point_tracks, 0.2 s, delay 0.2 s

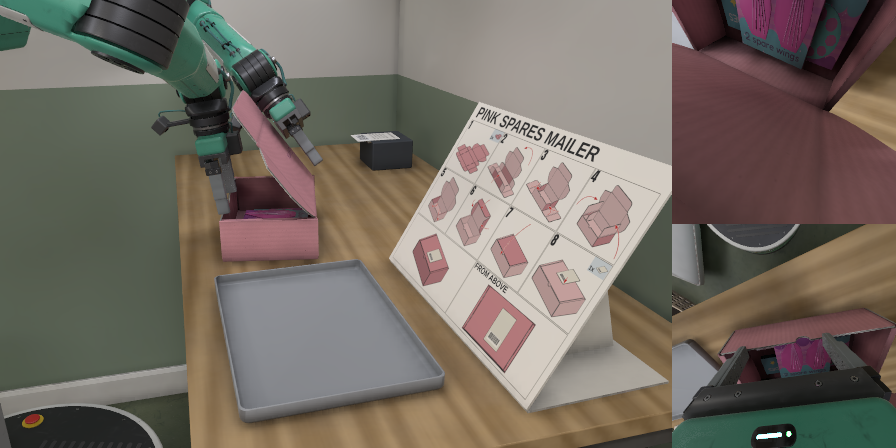R -199 -51 1104, 15 92 36, -6 -36 93, 110. L -41 -130 1201, 58 81 1, -2 0 100, 0. Base. Camera 436, 0 -93 -36
0: (211.4, 131.1, 1.060)
1: (221.7, 207.0, 1.044)
2: (229.7, 184.4, 1.164)
10: (279.2, 108.3, 1.200)
11: (314.5, 158.0, 1.211)
12: (314.4, 156.8, 1.191)
base: (0.000, 0.000, 0.000)

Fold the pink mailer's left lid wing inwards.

0: (211.8, 137.7, 1.065)
1: (221.6, 213.4, 1.048)
2: (229.6, 190.4, 1.168)
10: (268.5, 108.7, 1.215)
11: (303.1, 158.0, 1.224)
12: (303.0, 156.4, 1.204)
